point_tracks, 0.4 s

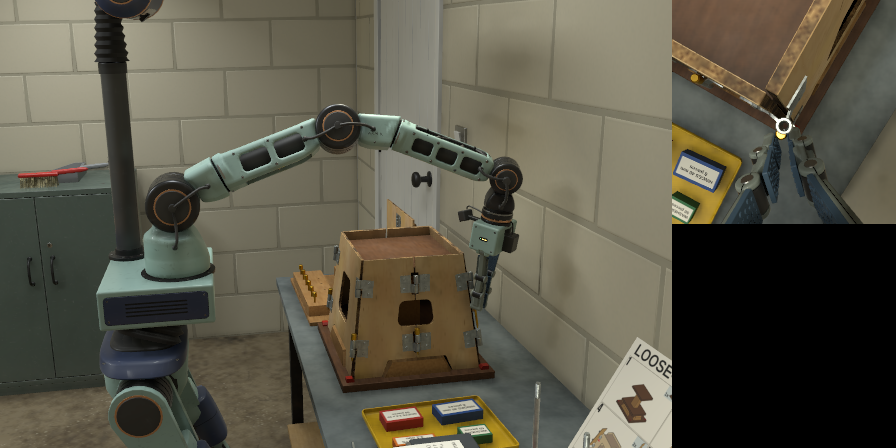R 310 163 1603, -12 93 35, 58 -22 78, 11. Base. Camera 742, -2 -97 -25
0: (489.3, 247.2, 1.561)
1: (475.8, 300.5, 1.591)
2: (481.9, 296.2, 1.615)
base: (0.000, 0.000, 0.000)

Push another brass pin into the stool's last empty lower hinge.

0: (488.7, 248.9, 1.570)
1: (476.9, 301.0, 1.605)
2: (480.9, 298.1, 1.621)
